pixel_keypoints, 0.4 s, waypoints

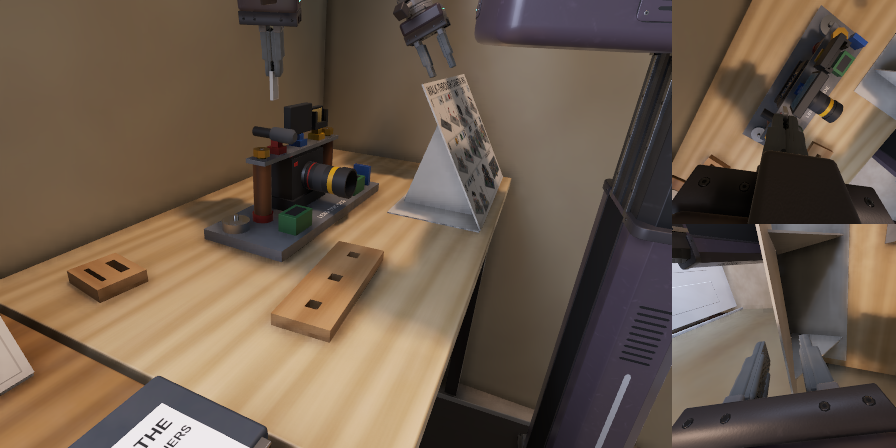R 237 -354 948, 41 90 16, -80 28 52, 36. L -109 -275 741, -2 80 61, 100 7 -6, 5. Base. Camera 331, 5 -92 -40

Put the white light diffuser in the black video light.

R583188500 L471150605483252595473251601 B500500500
